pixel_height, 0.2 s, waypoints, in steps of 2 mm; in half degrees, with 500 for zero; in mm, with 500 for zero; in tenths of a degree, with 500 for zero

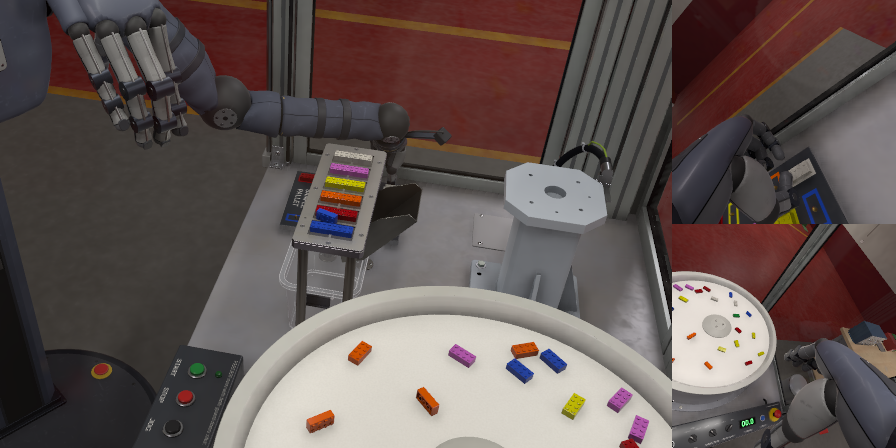R -152 339 588, 0 100 0, 68 0 -73, 96, tips 15 -12 123, 21 106 124, 4 106 125, -13 107 122, -28 104 102. L 174 953 1362, 0 100 0, -15 0 -99, 7, tips 18 -31 106, 18 -63 108, 6 -43 74, -9 -40 66, -21 -39 59. Base. Camera 1721, 4 62 78, 100 -6 0

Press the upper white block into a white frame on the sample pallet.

R132095691 L391180380500500500493t500495500i501505500m500500499r500500500l499500499 B500500500
